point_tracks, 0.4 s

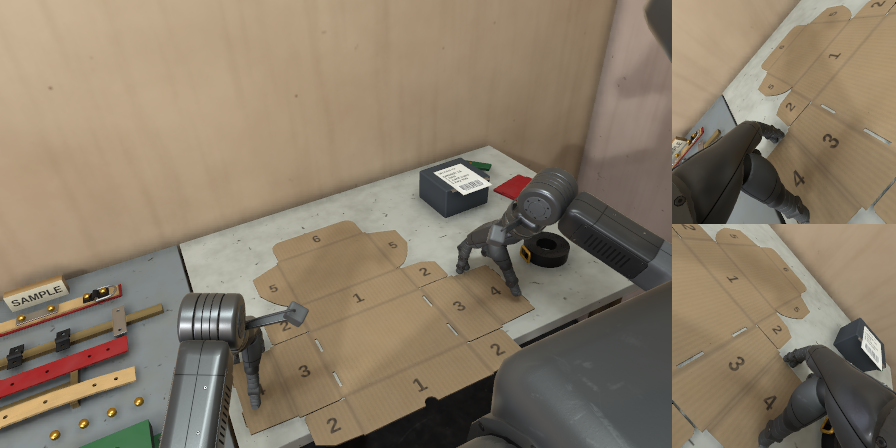R 284 100 909, 18 86 49, -60 -29 74, 96, tips 15 -12 123, 24 106 124, 6 105 125, -10 40 66, -21 39 59. L -130 239 784, 11 87 47, 14 46 -88, 96, tips 15 12 123, 23 -106 124, 6 -106 125, -10 -40 67, -21 -39 59. Base. Camera 658, -10 -81 -58
0: (484.9, 221.6, 0.851)
1: (514.2, 288.9, 0.866)
2: (462.1, 265.6, 0.952)
3: (0.015, -0.012, 0.123)
4: (0.024, 0.106, 0.124)
5: (0.006, 0.105, 0.125)
6: (-0.010, 0.040, 0.066)
7: (-0.021, 0.039, 0.059)
10: (239.5, 312.9, 0.727)
11: (254.2, 399.5, 0.733)
12: (254.8, 346.9, 0.835)
13: (0.015, 0.012, 0.123)
14: (0.023, -0.106, 0.124)
15: (0.006, -0.106, 0.125)
16: (-0.010, -0.040, 0.067)
17: (-0.021, -0.039, 0.059)
base: (0.000, 0.000, 0.000)

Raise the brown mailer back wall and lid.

0: (486.0, 223.0, 0.849)
1: (515.7, 290.6, 0.863)
2: (463.3, 267.4, 0.949)
5: (0.006, 0.105, 0.126)
10: (240.5, 315.7, 0.725)
11: (255.3, 403.0, 0.729)
12: (255.9, 350.5, 0.832)
15: (0.006, -0.104, 0.126)
